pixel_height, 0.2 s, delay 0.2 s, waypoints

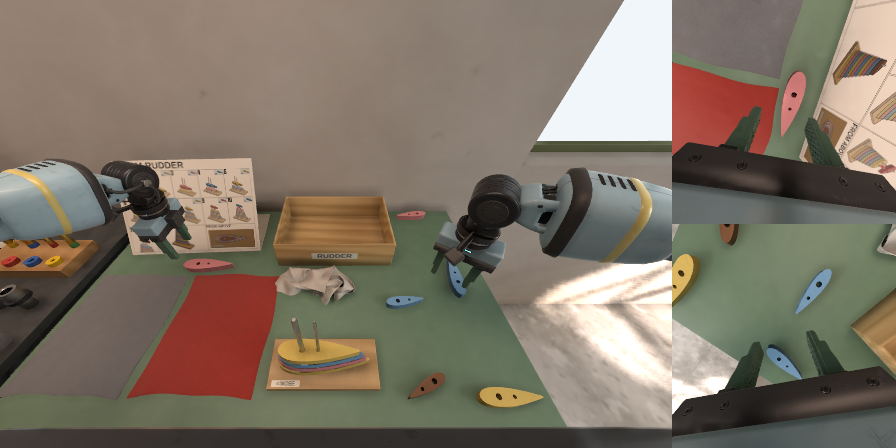R 262 434 295, 0 100 -1, -82 0 57, 58. L -425 459 407, 1 100 1, -1 -1 100, 58. Base. Head 0 43. Camera 588, 0 68 73, 100 0 0

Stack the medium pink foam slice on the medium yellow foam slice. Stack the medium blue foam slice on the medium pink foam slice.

R463267124501466500500 L185245104500502500500 B500500500 E500499
